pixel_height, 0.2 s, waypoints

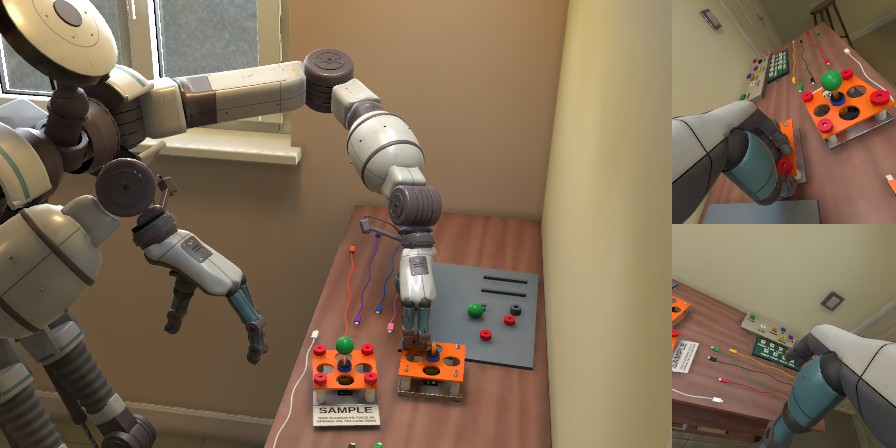R -170 741 1108, 0 100 0, 92 0 -40, 119, tips 21 -14 152, 30 130 154, 6 130 155. L 156 988 1485, 0 100 -1, -12 1 99, 30, tips 21 -33 153, 34 -83 154, 9 -85 154. Base. Camera 1059, 0 45 89, 100 -1 0

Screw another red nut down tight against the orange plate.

R214333319 L410330079500500500499t500500500i500500500m500502500 B500500500
